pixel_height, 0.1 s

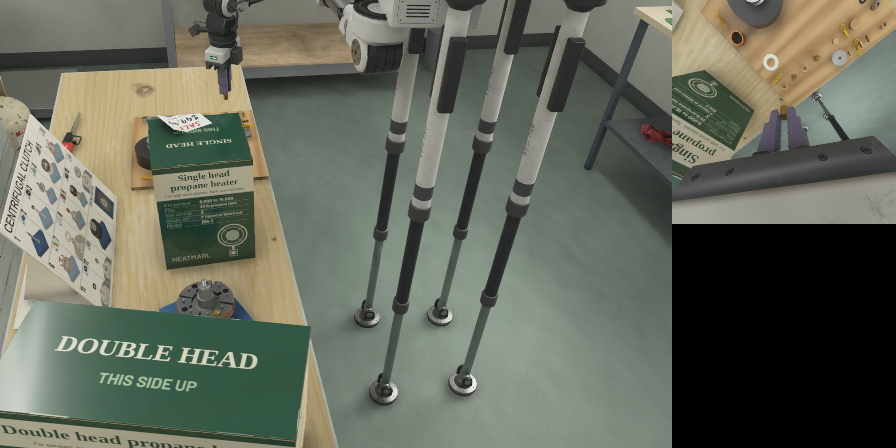R -235 772 1449, 0 100 0, 27 0 96, 10. Base. Camera 1035, 4 64 77, 100 -6 0

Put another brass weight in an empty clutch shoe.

R221075311500505500490 B500500500
